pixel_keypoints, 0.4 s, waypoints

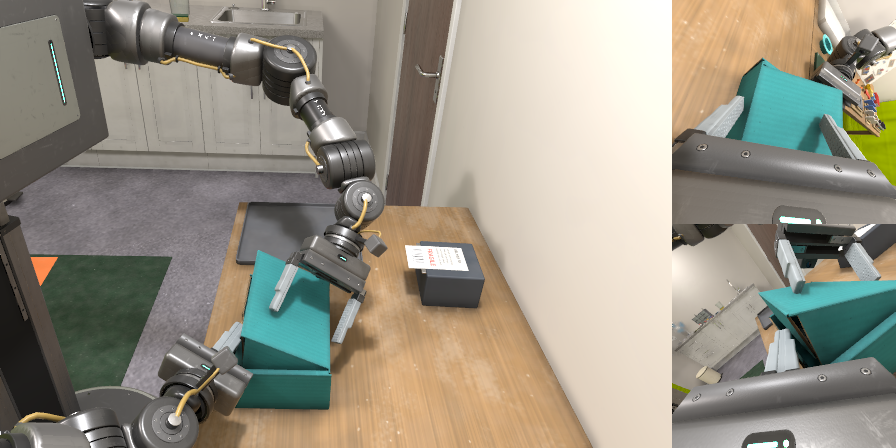R -151 165 759, 26 -40 88, 87 50 -3, 0. L -42 149 777, -39 86 -34, -81 -49 -32, 107. Base. Camera 644, 5 -85 -53

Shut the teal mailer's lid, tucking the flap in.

R356740496391654496402664496 L494541496432625509501667500 B500500500
